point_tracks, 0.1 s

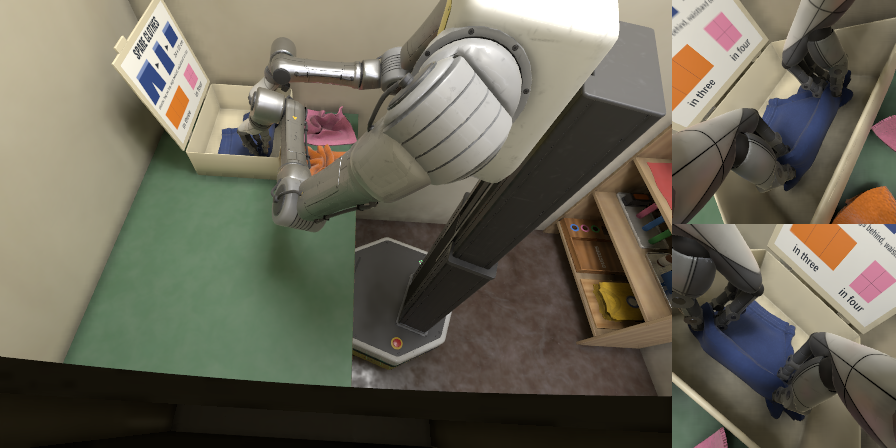R -234 -370 1145, 13 49 86, -99 13 7, 2, tips 17 39 134, 24 58 136, 2 57 137, -11 52 131. L -241 -247 1071, 11 56 82, 85 37 -37, 2, tips 16 -38 134, 24 -55 136, 7 -56 137, -11 -52 132. Base. Camera 1654, 3 -50 -87
0: (256.2, 88.0, 1.042)
1: (270.9, 116.4, 1.145)
2: (264.7, 117.4, 1.146)
3: (0.017, 0.039, 0.134)
4: (0.024, 0.058, 0.136)
5: (0.002, 0.057, 0.137)
6: (-0.011, 0.052, 0.131)
10: (249.0, 116.9, 0.973)
11: (263.5, 148.3, 1.067)
12: (258.4, 146.4, 1.075)
13: (0.016, -0.038, 0.134)
14: (0.024, -0.055, 0.136)
15: (0.007, -0.056, 0.137)
16: (-0.011, -0.052, 0.132)
base: (0.000, 0.000, 0.000)

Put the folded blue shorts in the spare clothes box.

0: (255.8, 88.8, 1.045)
1: (270.9, 117.0, 1.148)
2: (265.3, 117.9, 1.149)
3: (0.021, 0.072, 0.119)
4: (0.021, 0.037, 0.127)
5: (0.005, 0.043, 0.130)
6: (-0.011, 0.051, 0.131)
10: (249.1, 118.0, 0.977)
11: (263.7, 149.4, 1.070)
12: (259.0, 147.8, 1.078)
13: (0.020, -0.071, 0.119)
14: (0.020, -0.035, 0.126)
15: (0.005, -0.041, 0.129)
16: (-0.011, -0.051, 0.131)
base: (0.000, 0.000, -0.001)
